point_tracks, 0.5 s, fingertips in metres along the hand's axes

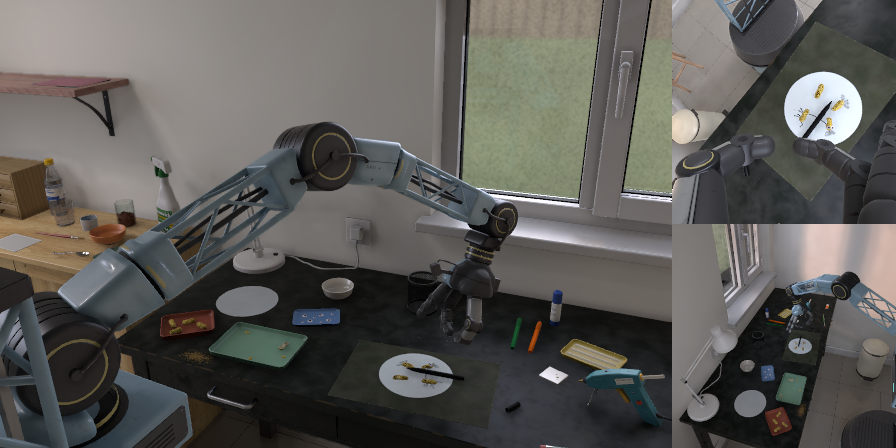R 254 248 1343, -29 95 8, -23 -15 96, 21, tips 0 -23 158, 30 124 157, 0 21 160, -30 125 157. Camera 865, -3 -93 -37
0: (468.4, 284.8, 1.333)
1: (455.5, 340.0, 1.323)
2: (447.9, 333.9, 1.362)
3 thumb: (0.000, -0.023, 0.158)
4 index: (0.030, 0.124, 0.157)
5 middle: (0.000, 0.021, 0.160)
6 ring: (-0.030, 0.125, 0.157)

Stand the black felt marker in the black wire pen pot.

0: (472.4, 305.4, 1.325)
1: (453.3, 356.2, 1.346)
2: (452.3, 347.0, 1.384)
4 index: (0.030, 0.126, 0.157)
5 middle: (0.000, 0.021, 0.161)
